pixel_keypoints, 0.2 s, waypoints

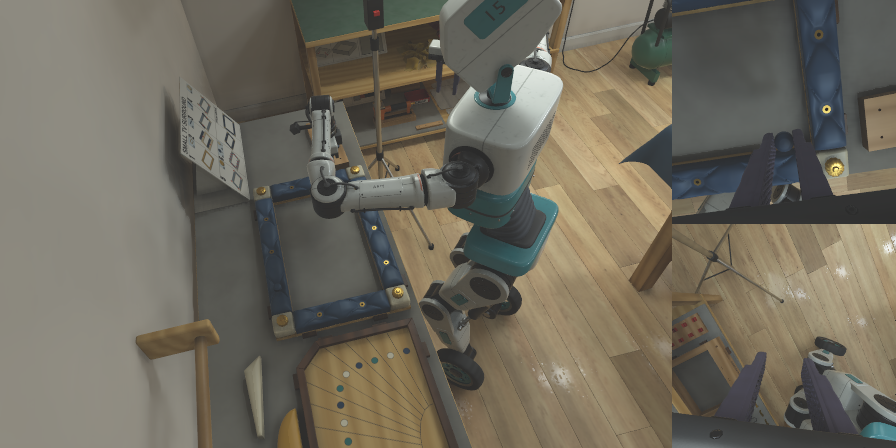R 379 -462 1727, 9 64 76, 92 24 -32, 44. L -16 -159 1584, 9 63 77, -21 -75 63, 22. Base. Camera 1242, -10 -64 -76

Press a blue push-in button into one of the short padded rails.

R612251500600296500618300500 L487403473491442469492449478 B500500500
